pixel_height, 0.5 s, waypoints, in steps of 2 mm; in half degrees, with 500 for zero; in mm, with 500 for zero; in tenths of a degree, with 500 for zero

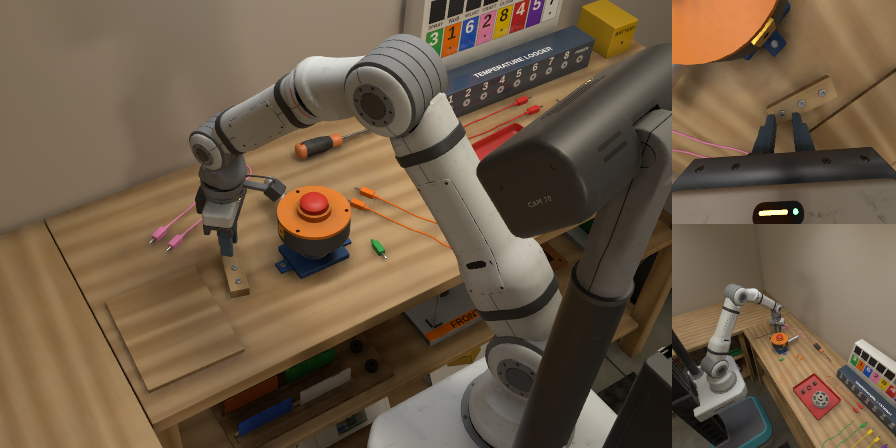R -158 1018 965, 0 100 1, -14 1 -99, 20. Base. Camera 1920, 2 71 71, 100 -2 0

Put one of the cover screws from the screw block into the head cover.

R229249440500500500500 B500500500
